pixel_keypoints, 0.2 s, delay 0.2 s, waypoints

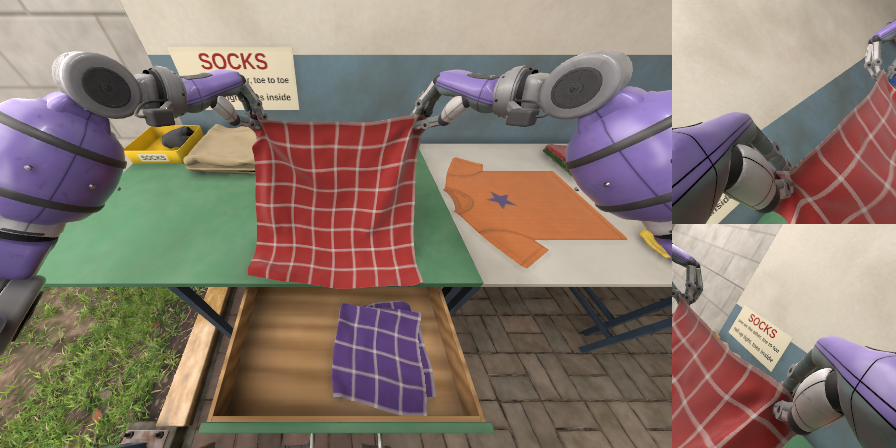R 166 -198 445, -37 28 89, -49 -87 7, 0, tips 17 48 122, 22 56 126, 4 53 125, -13 49 122. L -154 -200 447, 37 28 88, -50 87 -6, 0, tips 15 -46 122, 22 -55 126, 3 -49 124, -12 -47 122. Base. Head 0 48. Camera 1283, 0 -67 -74

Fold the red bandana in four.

R618297662575369623570357624t502519490i498483493m500495497r500501500 L389299653430367622434356621t505472483i497523488m502507496r500499500 B500500500 E500499
